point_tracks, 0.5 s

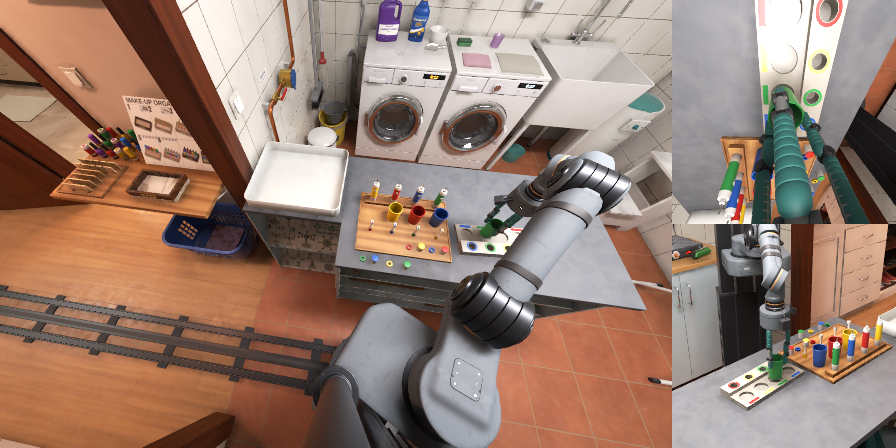R 610 6 854, 0 50 87, 65 66 -38, 52. Base. Camera 839, 0 -50 -87
0: (517.1, 206.8, 0.750)
1: (486.4, 218.4, 0.868)
2: (503.8, 231.0, 0.840)
base: (0.000, 0.000, 0.000)

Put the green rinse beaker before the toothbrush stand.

0: (515.7, 208.3, 0.755)
1: (485.8, 219.9, 0.872)
2: (502.4, 231.9, 0.846)
